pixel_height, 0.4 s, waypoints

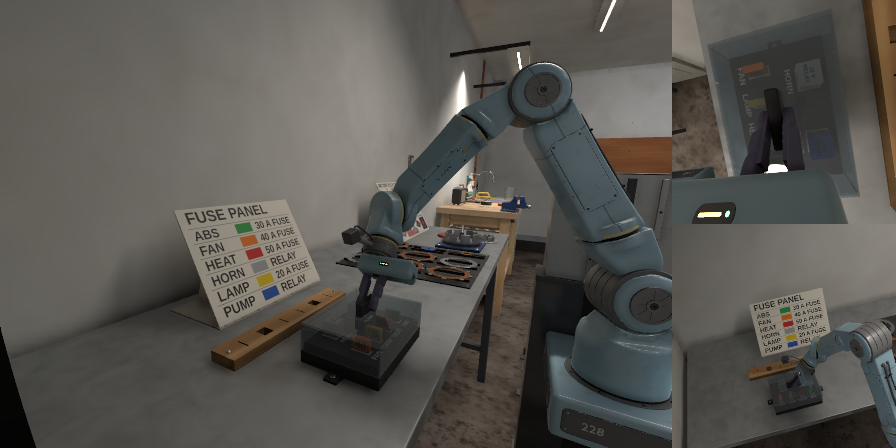R 56 235 571, -32 79 -53, -85 1 52, 13. Base. Camera 323, 0 16 99, 100 -2 0

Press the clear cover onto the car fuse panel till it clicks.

R363300088500500500527
